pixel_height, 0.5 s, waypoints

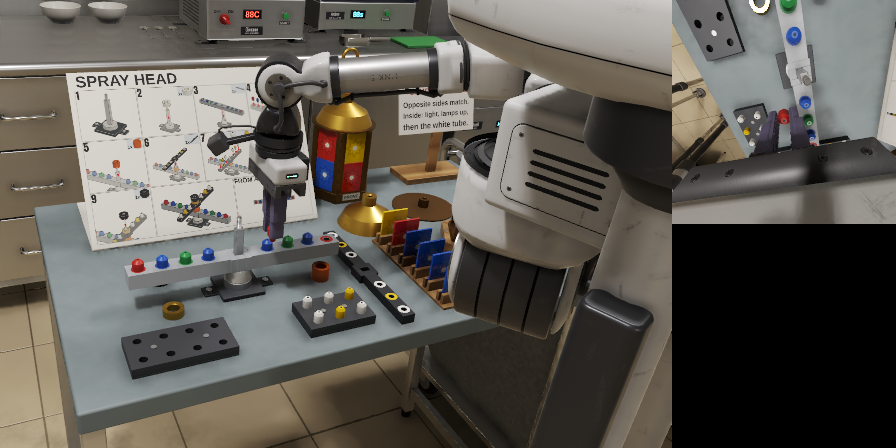R -53 468 877, 0 100 -1, -44 1 90, 15. Base. Camera 590, 4 46 89, 100 -9 0

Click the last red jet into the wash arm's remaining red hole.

R325215108500500500485 B500500500
